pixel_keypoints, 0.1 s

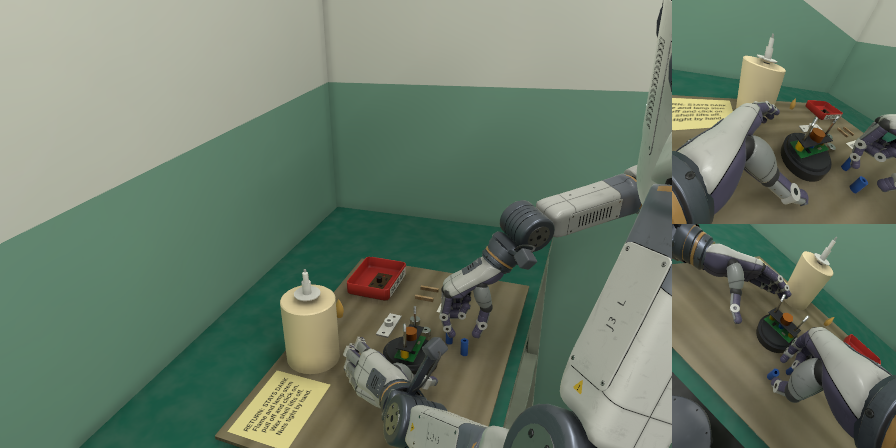R 234 195 1048, 4 96 26, -99 0 13, 16, tips 15 25 124, 16 68 125, 7 43 74, -10 40 66, -22 39 60. L 104 239 995, 40 9 91, 84 35 -41, 96, tips 15 24 116, 21 -118 116, 5 -119 118, -12 -119 114, -28 -115 94. Base. Camera 696, -6 -90 -43

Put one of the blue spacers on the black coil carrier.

R627568501634660501617659501t500502500i500499500m500501500r500500500l500500500 L535718500t500500500i500500500m500500500r500500499l500500500 B500500500
